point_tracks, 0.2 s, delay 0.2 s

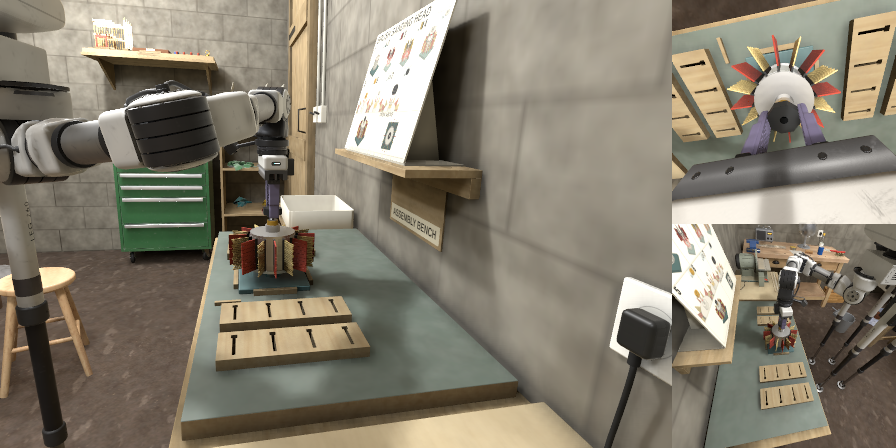R -139 -30 884, -3 97 24, -29 -24 93, 38. Base. Camera 377, 3 -97 -24
0: (271.3, 153.5, 0.854)
1: (273.4, 212.0, 0.857)
2: (269.7, 206.4, 0.910)
base: (0.000, 0.000, 0.000)

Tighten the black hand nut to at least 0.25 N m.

0: (271.1, 154.0, 0.855)
1: (263.1, 211.2, 0.865)
2: (279.5, 208.0, 0.902)
